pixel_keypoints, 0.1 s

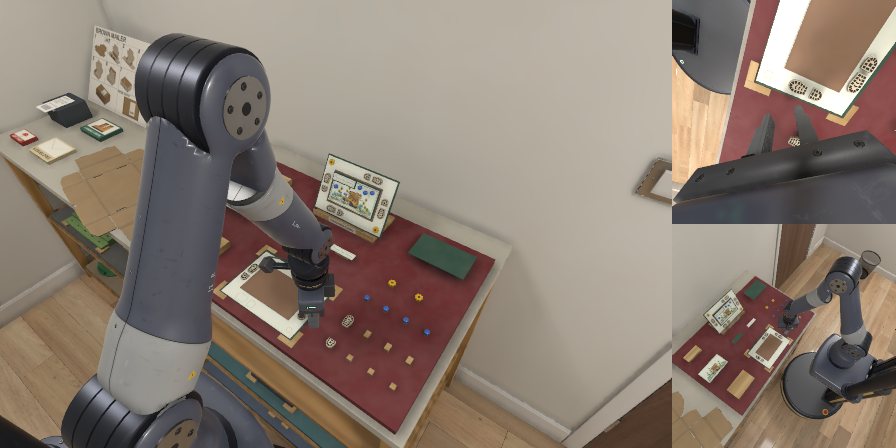R -47 189 814, 1 72 69, -6 -69 72, 31. Base. Camera 764, -1 -72 -69

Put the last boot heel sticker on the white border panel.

R477584489474653492485624488 B500500500
